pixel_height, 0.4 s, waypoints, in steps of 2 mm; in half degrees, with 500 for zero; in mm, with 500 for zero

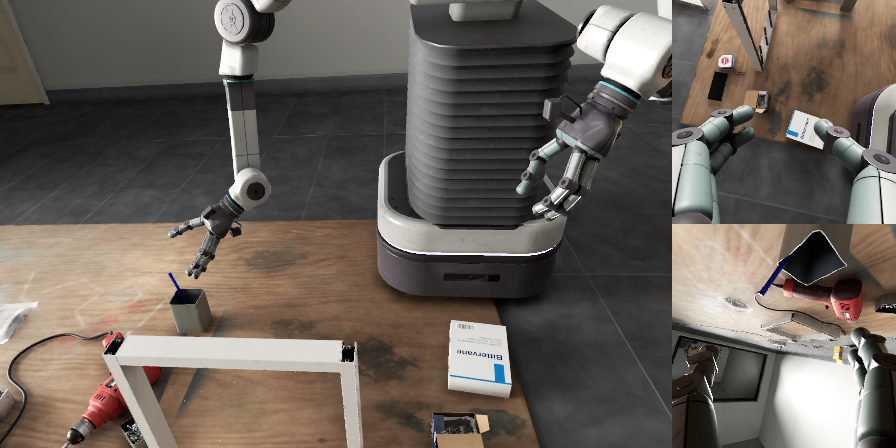R -419 609 895, -77 54 -34, 53 24 -81, 126, tips 0 -75 146, 12 73 147, -12 74 147. L 281 344 598, -52 85 -6, -5 4 100, 60, tips 0 39 145, 12 -38 146, -12 -38 146. Camera 838, -4 53 85, 100 7 0

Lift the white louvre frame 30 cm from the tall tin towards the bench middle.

R183250126500506488478t500515499i500486499m500487499 L535196247500500500501t500500500i500499500m500499500
